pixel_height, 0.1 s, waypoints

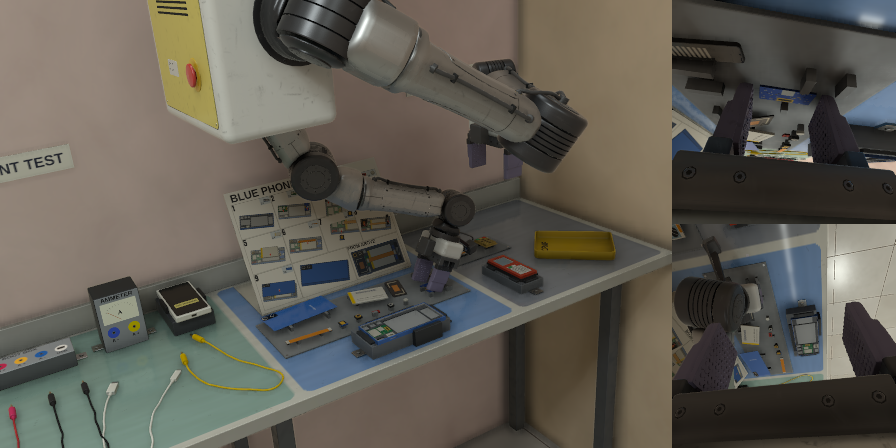R 279 429 1339, 0 100 0, 48 0 -88, 94. L 139 698 1389, -40 90 -20, 44 0 -90, 51. Camera 721, -3 36 93, 100 10 0

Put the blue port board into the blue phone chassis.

R494165293 L427280023500500500497
